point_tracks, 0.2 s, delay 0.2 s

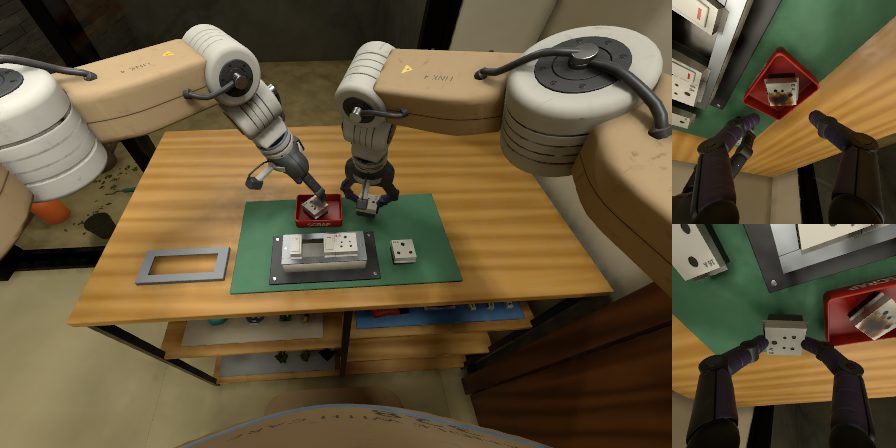R 72 -53 632, 9 40 91, -96 -20 18, 37, tips 0 -26 145, 0 28 146. L -59 -78 616, 27 38 89, -69 -57 45, 58, tips 0 38 146, 0 -37 146. Base. Camera 1385, 0 -61 -79
0: (368.5, 168.3, 0.522)
1: (380.2, 201.6, 0.627)
2: (355.0, 197.0, 0.637)
3: (0.000, -0.026, 0.145)
4: (0.000, 0.028, 0.146)
10: (284.3, 154.5, 0.510)
11: (296.8, 178.2, 0.633)
12: (319.8, 196.5, 0.599)
13: (0.000, 0.038, 0.146)
14: (0.000, -0.037, 0.146)
base: (0.000, 0.000, 0.000)

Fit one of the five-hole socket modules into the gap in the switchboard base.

0: (367.9, 168.2, 0.522)
1: (374.9, 194.5, 0.634)
2: (358.8, 203.6, 0.629)
3: (0.000, 0.009, 0.128)
4: (0.000, -0.022, 0.117)
10: (239.4, 165.5, 0.490)
11: (260.3, 183.4, 0.623)
12: (285.3, 217.7, 0.564)
13: (0.000, 0.057, 0.145)
14: (0.000, -0.056, 0.146)
